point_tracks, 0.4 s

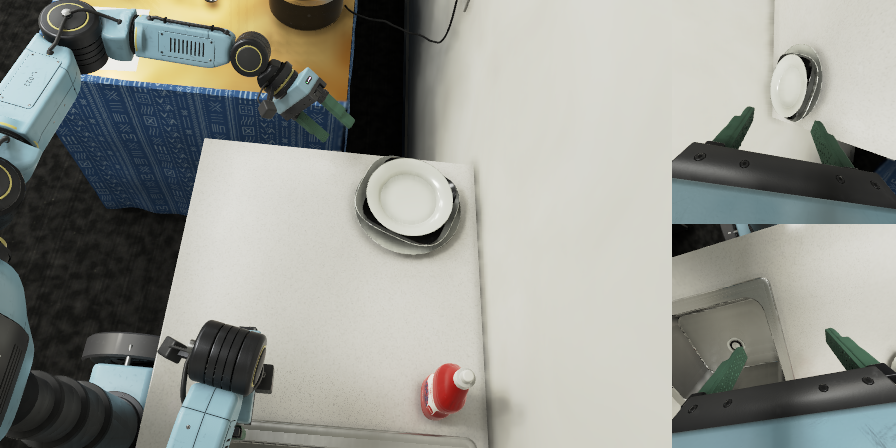R -133 239 770, -7 44 89, 7 -89 45, 110. L -3 -188 1041, 73 58 38, -55 16 82, 80. Camera 1924, 7 -45 -89
0: (235.3, 371.8, 0.663)
1: (236.3, 436.0, 0.741)
2: (249.7, 343.4, 0.800)
10: (287.0, 85.8, 0.996)
11: (319.9, 134.7, 1.082)
12: (348.1, 118.8, 1.001)

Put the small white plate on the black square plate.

0: (235.9, 371.7, 0.664)
1: (236.8, 435.9, 0.741)
2: (250.1, 343.4, 0.800)
10: (284.7, 81.9, 0.992)
11: (317.9, 131.5, 1.077)
12: (346.0, 115.2, 0.996)
